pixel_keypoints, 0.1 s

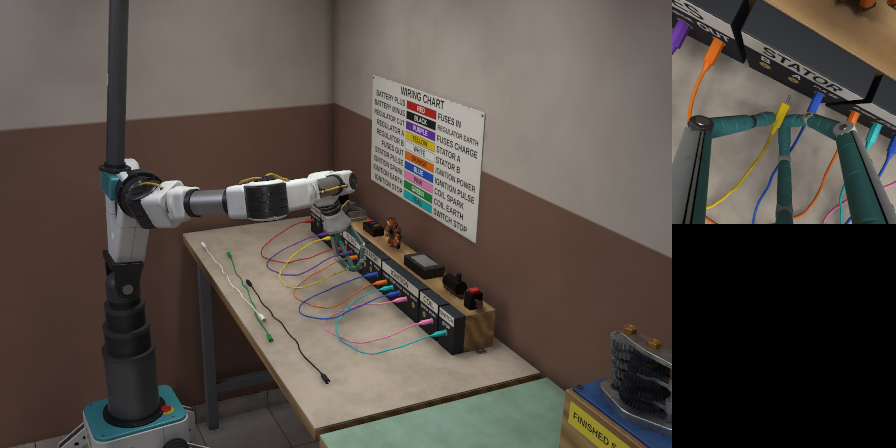R 56 133 2341, 33 84 44, 34 32 -88, 4, tips 0 -18 198, 5 1 200, -2 2 198. Base. Camera 997, 0 -94 -34

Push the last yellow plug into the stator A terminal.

R508520504518564509525572500t500519493i470484483m526484485 B500500500
